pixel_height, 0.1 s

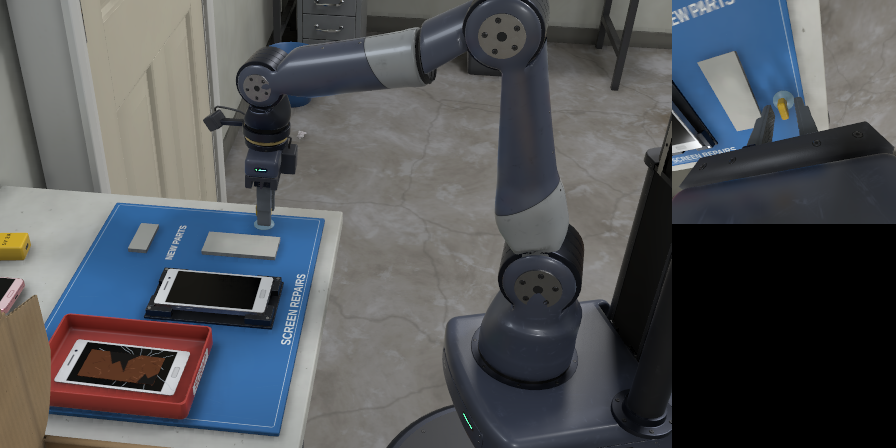R -95 716 1056, -3 100 0, 7 0 100, 33. Base. Camera 751, 1 57 82, 100 -2 0

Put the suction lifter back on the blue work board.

R265204044
